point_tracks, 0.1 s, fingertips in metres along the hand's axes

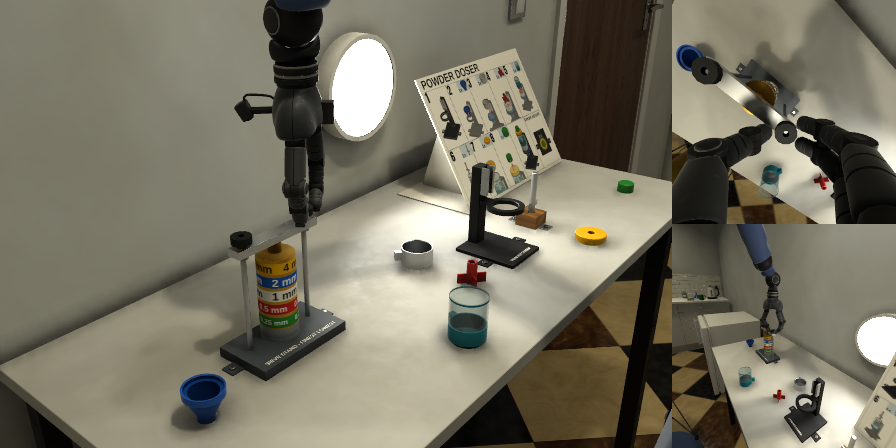R -48 -29 1042, 3 91 41, 9 -41 91, 31, tips 0 -27 177, 15 26 178, -15 26 178. Base. Camera 604, -2 -91 -41
0: (297.7, 123.1, 0.993)
1: (299.4, 210.1, 1.019)
2: (303.9, 196.6, 1.065)
3 thumb: (0.000, -0.027, 0.177)
4 index: (0.015, 0.026, 0.178)
5 middle: (-0.015, 0.026, 0.178)
base: (0.000, 0.000, 0.000)

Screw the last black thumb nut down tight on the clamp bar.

0: (298.2, 122.4, 0.993)
1: (306.8, 207.7, 1.025)
2: (297.7, 197.6, 1.060)
3 thumb: (0.000, -0.021, 0.176)
4 index: (0.015, 0.022, 0.178)
5 middle: (-0.015, 0.022, 0.178)
